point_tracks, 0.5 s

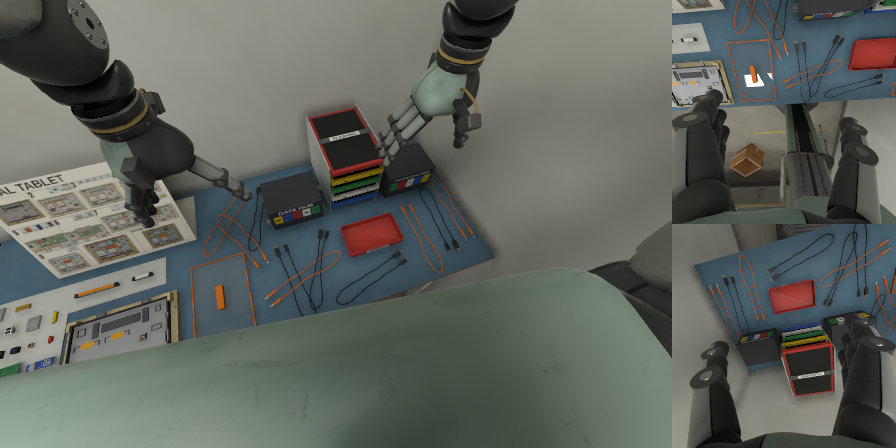R 161 -145 449, 0 48 88, -98 16 -9, 126, tips 0 -75 145, 23 74 147, 0 74 147, -23 74 147. L -225 -37 388, 0 48 88, 98 -17 9, 126, tips 0 76 145, 23 -74 147, 0 -74 147, -23 -74 147. Base. Camera 755, 0 -48 -88
0: (448.0, 80.8, 0.343)
1: (458.2, 139.8, 0.455)
2: (383.7, 150.4, 0.442)
3: (0.000, -0.075, 0.145)
4: (0.023, 0.074, 0.147)
5: (0.000, 0.074, 0.147)
6: (-0.023, 0.074, 0.147)
10: (143.0, 141.9, 0.282)
11: (241.3, 192.7, 0.394)
12: (147.4, 207.0, 0.381)
13: (0.000, 0.076, 0.145)
14: (0.023, -0.074, 0.147)
15: (0.000, -0.074, 0.147)
16: (-0.023, -0.074, 0.147)
base: (0.000, 0.000, 0.000)

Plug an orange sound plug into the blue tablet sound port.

0: (447.7, 80.3, 0.344)
1: (457.9, 139.5, 0.455)
2: (383.5, 150.1, 0.442)
10: (142.8, 141.4, 0.282)
11: (241.1, 192.3, 0.394)
12: (147.2, 206.5, 0.381)
base: (-0.002, 0.002, -0.043)
